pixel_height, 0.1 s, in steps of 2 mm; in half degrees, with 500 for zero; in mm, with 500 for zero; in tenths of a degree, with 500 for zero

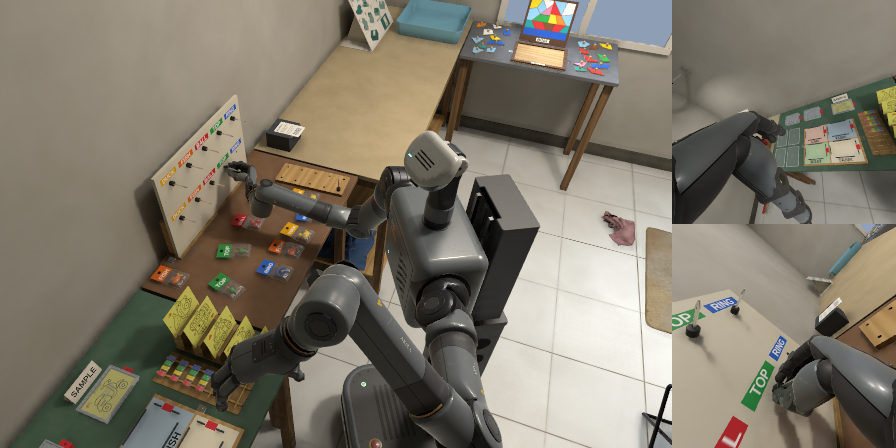R -370 1168 1420, -91 0 41, 41 0 91, 6, tips 17 35 123, 25 59 124, 6 56 125, -13 51 121. L -109 743 379, 0 100 0, 99 0 15, 96, tips 17 13 122, 29 -106 123, 6 -107 125, -18 -107 121. Base. Camera 2098, 1 71 70, 100 -1 0

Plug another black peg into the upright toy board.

R229168464500500500494t501512496i499493497m500496498r500500500 L260379677 B500500500
